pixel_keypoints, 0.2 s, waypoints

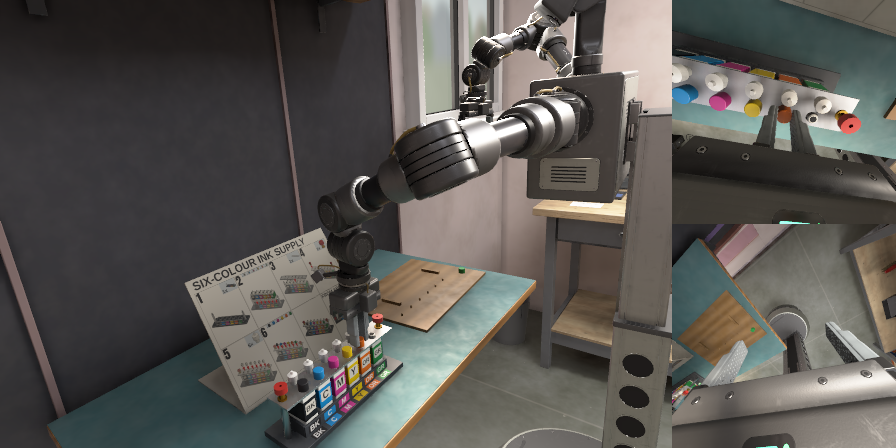R 498 -309 1488, 10 95 29, 89 -22 41, 110. L 49 241 891, 10 95 29, 66 -28 69, 19. Base. Camera 606, -10 -95 -28

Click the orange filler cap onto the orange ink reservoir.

R637317500624373500652365500 L517601506526672501518681509 B500500500
